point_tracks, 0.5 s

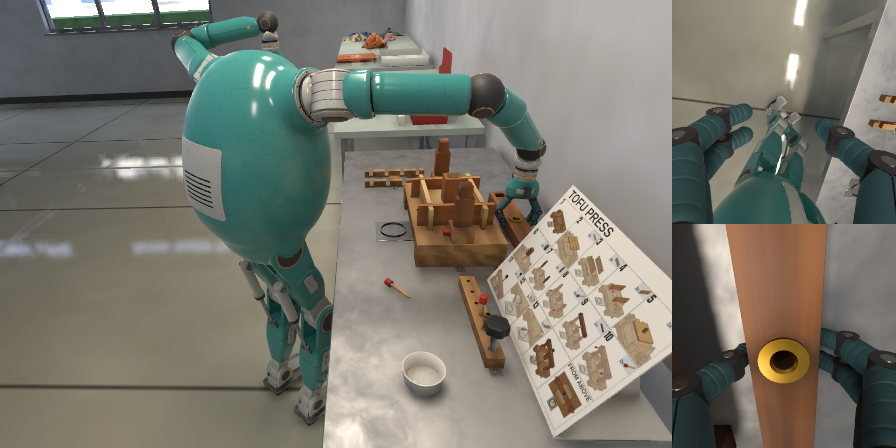R 532 -5 1236, 5 85 52, 100 -2 -6, 50, tips 0 -34 145, 12 33 146, -12 33 146. L -219 -477 1522, 5 86 51, 100 -7 1, 56, tips 0 37 146, 12 -36 147, -12 -36 146. Base. Camera 1418, -5 -86 -51
0: (521.9, 185.0, 1.173)
1: (502.2, 221.6, 1.238)
2: (526.6, 221.2, 1.234)
3: (0.000, -0.034, 0.145)
4: (0.012, 0.033, 0.146)
5: (-0.012, 0.033, 0.146)
10: (270.9, 57.7, 1.461)
11: (285.6, 91.9, 1.523)
12: (264.8, 93.2, 1.522)
13: (0.000, 0.037, 0.146)
14: (0.012, -0.036, 0.147)
15: (-0.012, -0.036, 0.146)
base: (0.000, 0.000, 0.000)

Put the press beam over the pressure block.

0: (522.6, 172.9, 1.156)
1: (505.2, 210.6, 1.220)
2: (524.6, 210.2, 1.216)
3: (0.000, -0.009, 0.138)
4: (0.012, 0.013, 0.141)
5: (-0.012, 0.013, 0.141)
10: (270.9, 57.7, 1.461)
11: (285.6, 91.8, 1.522)
12: (264.7, 93.1, 1.522)
13: (0.000, 0.038, 0.146)
